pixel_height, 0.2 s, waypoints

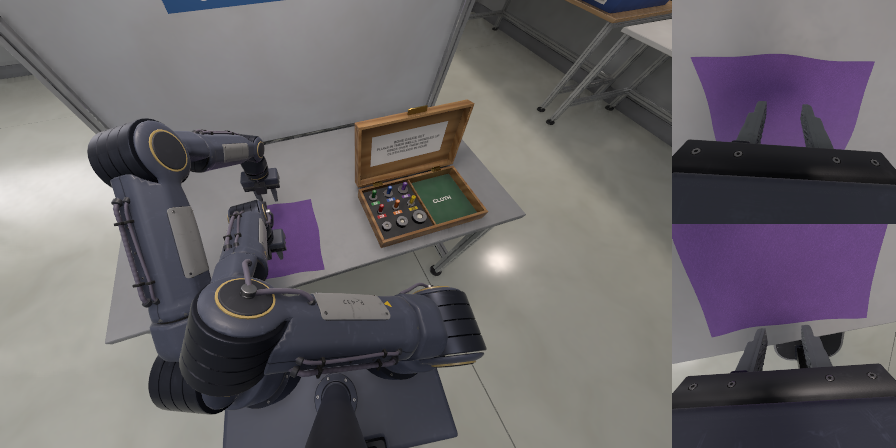R -192 671 274, 0 100 -1, 98 0 18, 40. L -236 671 492, 0 100 -1, 99 0 16, 40. Base. Head -9 60. Camera 779, 0 87 50, 100 0 0

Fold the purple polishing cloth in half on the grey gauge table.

R270257100500500501500 L269198099501500500500 B500500500
